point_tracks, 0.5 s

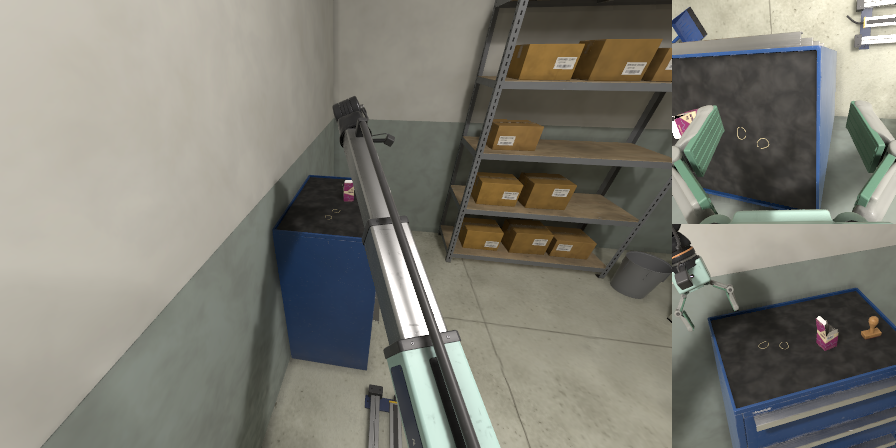R 114 -156 883, 35 65 67, -17 75 -64, 96. Base. Camera 1495, 0 -85 -53
0: (358.6, 145.3, 0.803)
1: (370.7, 165.3, 0.920)
2: (367.6, 187.6, 0.846)
base: (0.000, 0.000, 0.000)

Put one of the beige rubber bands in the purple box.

0: (358.6, 145.6, 0.806)
1: (370.7, 165.6, 0.923)
2: (367.6, 187.8, 0.849)
base: (0.102, 0.000, -0.001)
